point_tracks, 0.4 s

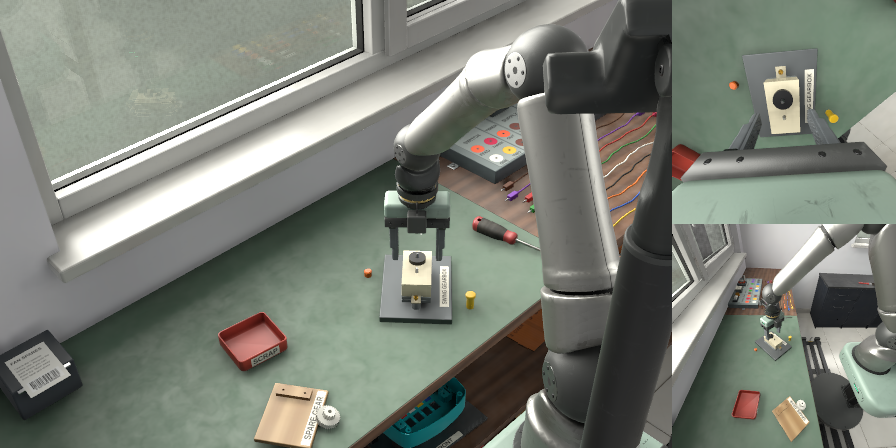R 146 51 1443, 6 79 61, 99 1 -11, 67. Base. Camera 1026, -6 -79 -61
0: (416.3, 197.1, 1.370)
1: (392.0, 250.8, 1.448)
2: (440.5, 251.7, 1.438)
base: (0.000, 0.000, 0.000)

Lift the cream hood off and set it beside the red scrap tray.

0: (416.1, 206.9, 1.384)
1: (392.1, 259.6, 1.462)
2: (440.1, 260.5, 1.452)
